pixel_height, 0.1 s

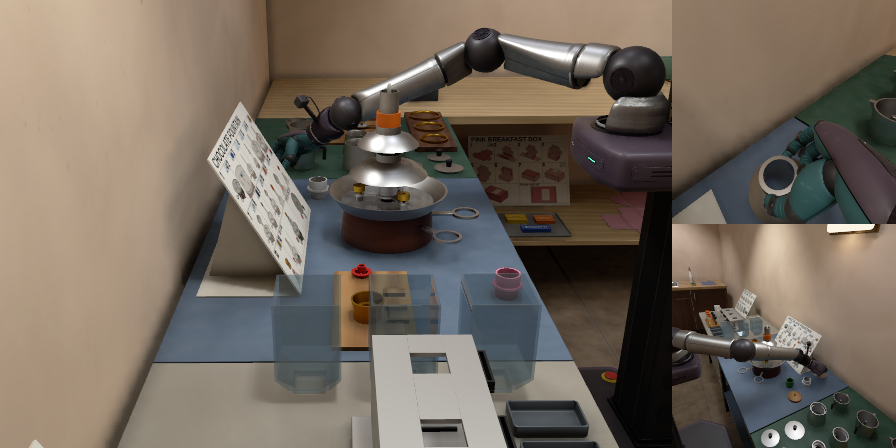R -163 570 1685, -56 76 -32, -50 0 87, 29, tips 15 15 124, 14 75 125, 7 44 65, -10 41 57, -21 41 52. Base. Camera 642, 0 39 92, 100 1 0

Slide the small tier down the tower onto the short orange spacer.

R281146135500500500485t502521496i503479495m500500499r500500500l500501499 B500500500
